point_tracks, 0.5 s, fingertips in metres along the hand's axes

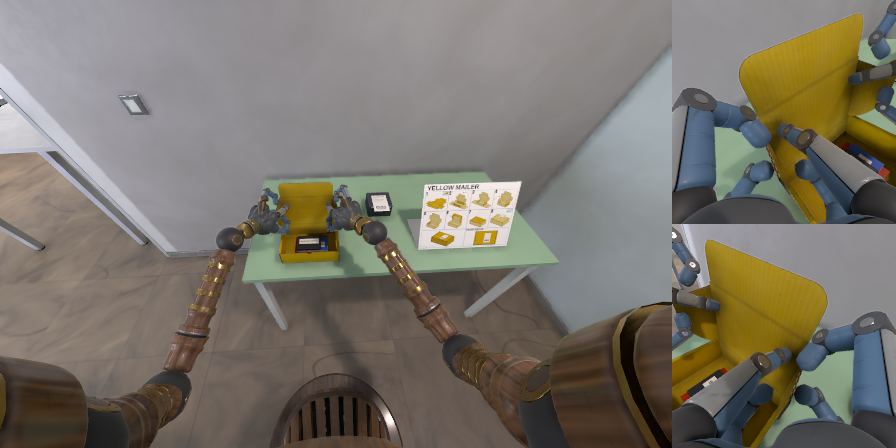R -30 -83 949, -56 -40 73, 77 7 63, 12, tips 0 2 177, 34 0 132, -1 33 130, -34 0 132. L -211 -73 944, 47 -44 77, 81 -14 -57, 12, tips 0 -1 178, 34 0 132, -1 -33 130, -34 0 132. Base. Camera 865, 0 -66 -75
0: (344.8, 213.9, 0.862)
1: (325.0, 202.9, 0.939)
2: (331.0, 203.9, 0.959)
3 thumb: (0.000, 0.002, 0.177)
4 index: (0.034, 0.000, 0.132)
5 middle: (-0.001, 0.033, 0.130)
6 ring: (-0.034, 0.000, 0.132)
10: (264.6, 217.7, 0.852)
11: (287.5, 205.0, 0.934)
12: (282.3, 206.4, 0.953)
13 thumb: (0.000, -0.001, 0.178)
14 index: (0.034, 0.000, 0.132)
15 middle: (-0.001, -0.033, 0.130)
16 ring: (-0.034, 0.000, 0.132)
base: (0.000, 0.000, 0.000)

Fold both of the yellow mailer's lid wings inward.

0: (331.3, 216.9, 0.851)
1: (319.0, 203.7, 0.943)
2: (325.9, 205.9, 0.959)
3 thumb: (0.000, 0.000, 0.178)
5 middle: (0.000, 0.033, 0.132)
10: (278.7, 219.2, 0.845)
11: (294.4, 204.7, 0.940)
12: (288.1, 207.4, 0.954)
13 thumb: (0.000, 0.000, 0.179)
15 middle: (-0.001, -0.033, 0.132)
